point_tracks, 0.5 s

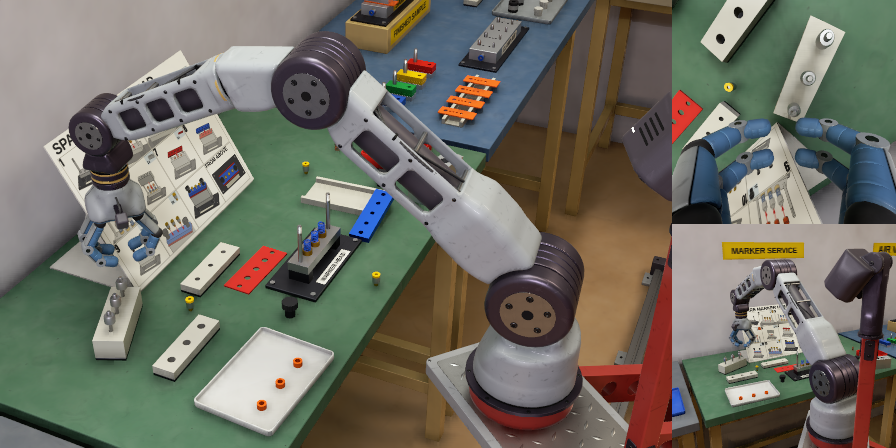R -354 55 1656, 2 83 56, -93 22 -29, 23, tips 18 -20 131, 18 20 130, -18 19 131, -18 -19 131. Base. Camera 1078, 0 -83 -56
0: (112.9, 195.7, 1.589)
1: (136.0, 253.3, 1.663)
2: (110.2, 259.1, 1.650)
3: (0.018, -0.020, 0.131)
4: (0.018, 0.020, 0.130)
5: (-0.018, 0.019, 0.131)
6: (-0.018, -0.019, 0.131)
base: (0.000, 0.000, 0.000)

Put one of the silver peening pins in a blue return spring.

0: (106.9, 203.1, 1.590)
1: (130.2, 260.4, 1.664)
2: (104.3, 266.3, 1.651)
4: (0.018, 0.019, 0.130)
